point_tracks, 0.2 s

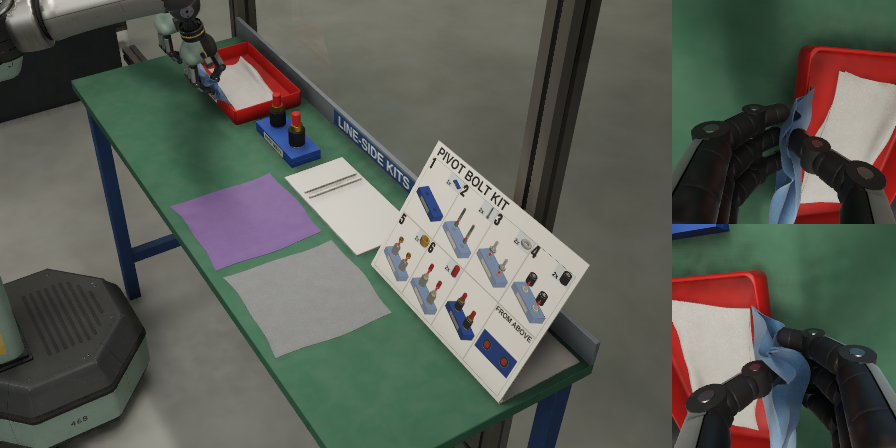R -320 -352 2178, 15 69 70, -85 45 -26, 0, tips 0 -8 143, 23 4 144, 0 9 148, -23 2 144. L -408 -450 2296, 15 70 70, 84 -46 28, 2, tips 0 12 144, 23 -5 145, 0 -8 147, -23 -2 145. Base. Camera 1224, 0 -77 -64
0: (195.7, 44.1, 2.093)
1: (211.9, 82.3, 2.180)
2: (204.9, 85.6, 2.175)
3: (0.000, -0.008, 0.143)
4: (0.023, 0.004, 0.144)
5: (0.000, 0.009, 0.148)
6: (-0.023, 0.002, 0.144)
10: (169.4, 15.2, 2.212)
11: (185.7, 52.6, 2.299)
12: (178.4, 55.9, 2.293)
13: (0.000, 0.012, 0.144)
14: (0.023, -0.005, 0.145)
15: (0.000, -0.008, 0.147)
16: (-0.023, -0.002, 0.145)
base: (0.000, 0.000, 0.000)

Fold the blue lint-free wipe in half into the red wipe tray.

0: (195.1, 36.1, 2.080)
1: (211.3, 74.9, 2.167)
2: (204.2, 78.1, 2.162)
3: (0.000, 0.002, 0.138)
4: (0.023, 0.004, 0.143)
5: (0.000, -0.004, 0.142)
6: (-0.023, 0.001, 0.143)
10: (169.0, 7.6, 2.200)
11: (184.9, 45.7, 2.286)
12: (178.2, 48.7, 2.281)
13: (0.000, 0.000, 0.138)
14: (0.023, -0.001, 0.143)
15: (0.000, 0.002, 0.143)
16: (-0.023, 0.001, 0.143)
